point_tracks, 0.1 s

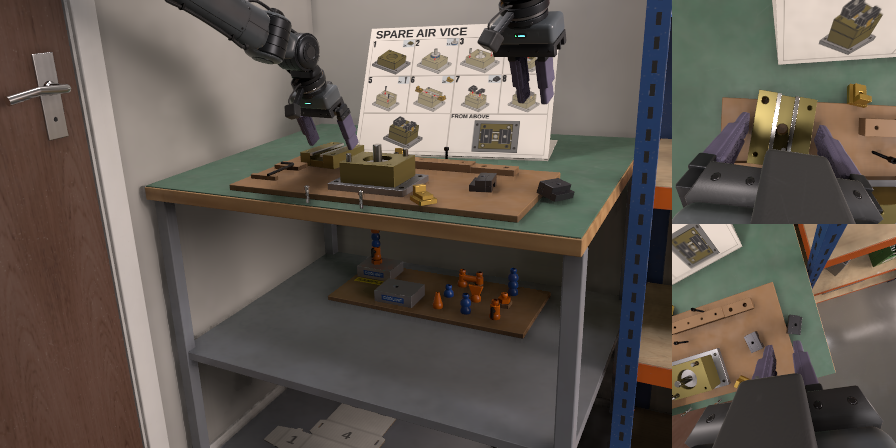R 309 -204 1039, 28 77 57, 79 15 -59, 27. L -8 -177 1402, 32 73 61, 79 15 -60, 94. Base. Camera 341, -6 -95 -32
0: (524.8, 18.9, 0.970)
1: (519.7, 91.4, 1.053)
2: (548.7, 92.4, 1.025)
10: (311.6, 89.9, 1.329)
11: (352.9, 140.7, 1.368)
12: (310.2, 136.5, 1.436)
base: (0.000, 0.000, 0.000)

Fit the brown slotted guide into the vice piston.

0: (524.8, 19.0, 0.970)
1: (519.6, 91.4, 1.053)
2: (548.6, 92.5, 1.025)
10: (311.9, 97.0, 1.333)
11: (353.0, 147.5, 1.371)
12: (310.4, 143.0, 1.439)
